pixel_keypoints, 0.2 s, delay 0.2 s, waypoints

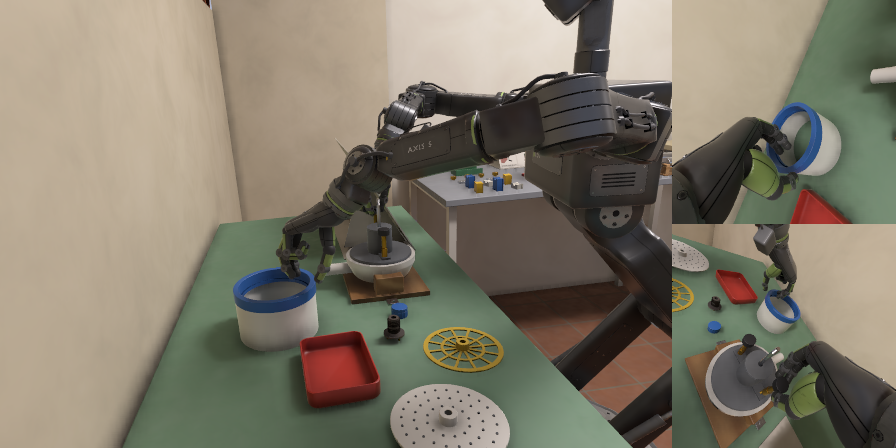R 90 -37 1049, 7 95 30, -80 23 -56, 17, tips 15 30 124, 23 62 125, 6 61 125, -10 43 56, -22 42 51. L -53 88 811, -9 99 12, 90 14 -42, 34, tips 15 -22 124, 24 -71 125, 7 -72 125, -10 -40 66, -21 -39 60. Base. Camera 457, -7 -95 -31

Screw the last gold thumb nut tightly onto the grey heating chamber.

R535403502541477499535481505t502520494i498488496m500492496r500500500l501499501 L476473499484577498456568500t501500500i500499500m500499500r500499499l500500500 B501500500
